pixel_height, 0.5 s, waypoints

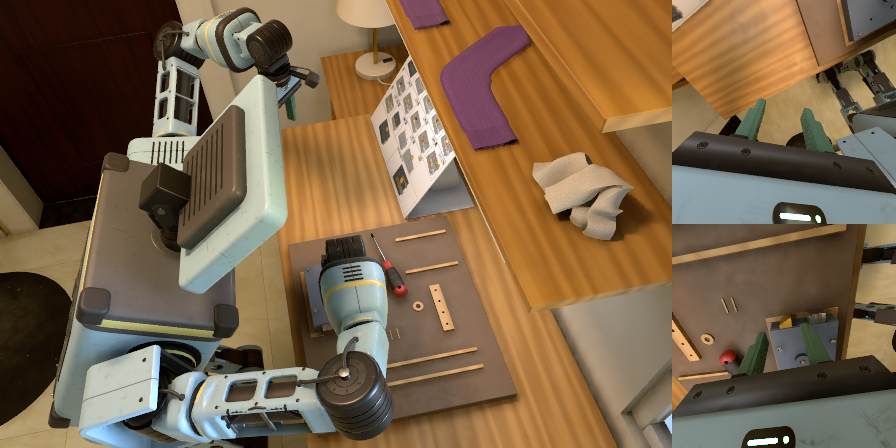R -43 1053 605, 0 100 -1, -97 -1 -25, 46. L -178 830 974, 0 100 0, -51 0 -86, 50. Base. Camera 1152, -6 78 63, 100 7 0

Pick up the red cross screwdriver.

R376270094500492499500 L292125317499617501500 B500500500
